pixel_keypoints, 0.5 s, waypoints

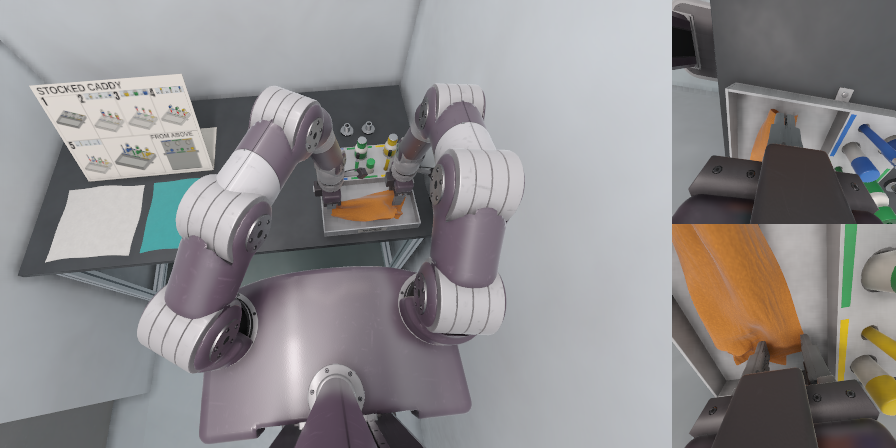R 194 -96 955, 0 42 91, -10 -90 42, 46. L -14 -62 898, 0 41 91, -10 -91 41, 3. Base. Head -6 66. Camera 854, 0 -41 -91

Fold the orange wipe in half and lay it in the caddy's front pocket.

R566432494561472498557451492 L494437500494462502495475498 B500500500
